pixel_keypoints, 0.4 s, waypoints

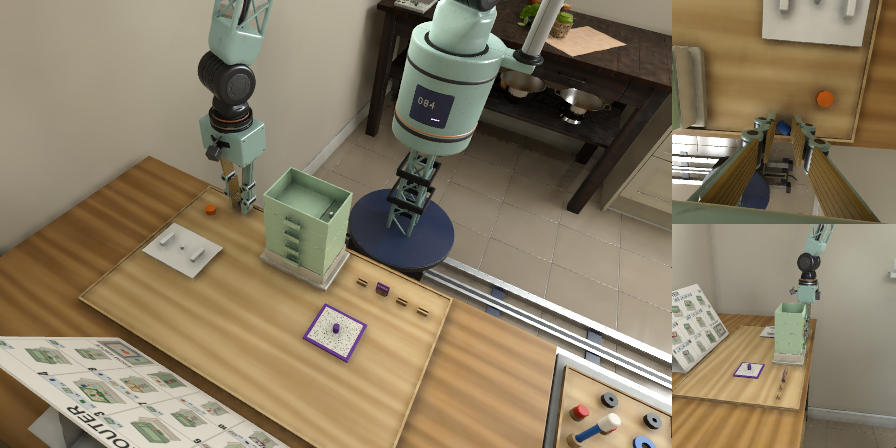R -245 -59 1036, -9 67 73, -85 -44 30, 25. Base. Camera 784, 9 -67 -73

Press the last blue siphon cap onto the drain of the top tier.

R393416478401473484395468477 B500500500
